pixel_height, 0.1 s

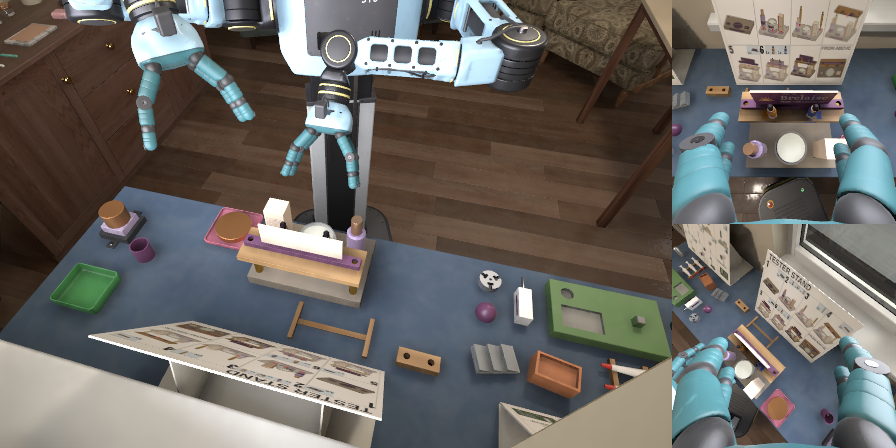R -189 328 443, 27 82 -50, -87 -1 -49, 112, tips 19 -67 131, 19 66 131, -19 66 131, -19 -66 131. L -29 521 547, -16 76 -63, -96 1 26, 112, tips 18 66 131, 19 -66 131, -19 -65 131, -19 66 131. Base. Camera 792, 0 77 63, 100 0 0

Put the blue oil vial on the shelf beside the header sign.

done
